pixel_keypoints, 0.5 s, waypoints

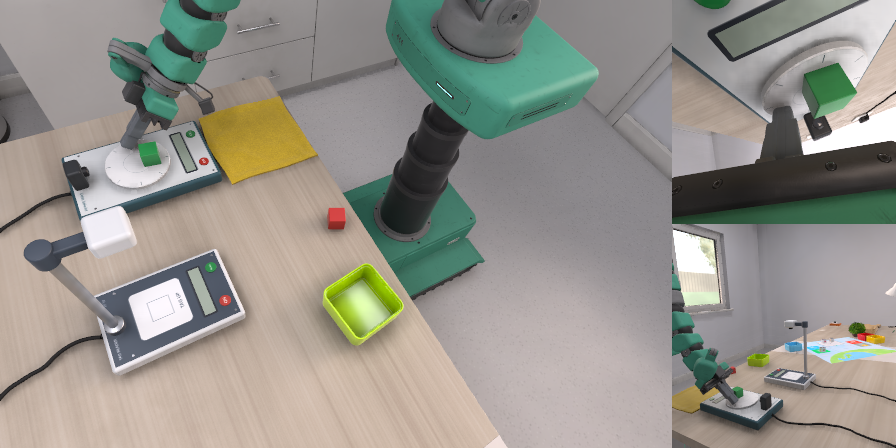R -378 -152 782, -62 71 35, 46 68 -57, 0. Camera 685, 11 -52 -85

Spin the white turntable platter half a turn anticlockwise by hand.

R321297501290371502292381502
